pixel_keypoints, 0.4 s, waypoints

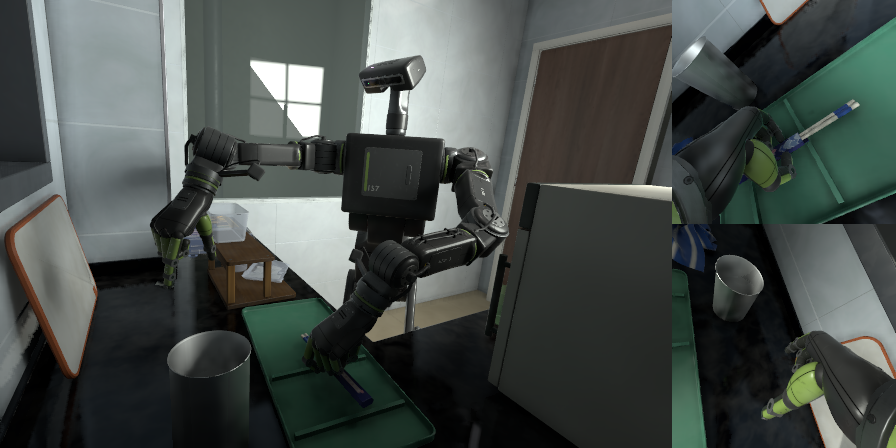R -260 77 598, -7 92 37, -35 33 -88, 65, tips 15 -9 124, 15 98 126, 6 44 74, -10 40 66, -21 39 59. L -5 260 598, 0 93 36, 92 -15 38, 9, tips 18 -30 107, 18 -62 108, 6 -45 63, -10 -43 56, -22 -42 51. Base. Camera 1214, 7 -97 -23

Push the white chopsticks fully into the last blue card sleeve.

R348468500366553480342573522t500521500i500479500m500499499r500500499l500500500 L495643510500724504491730510t500494497i501506497m500500500r500500500l500500500 B500500500
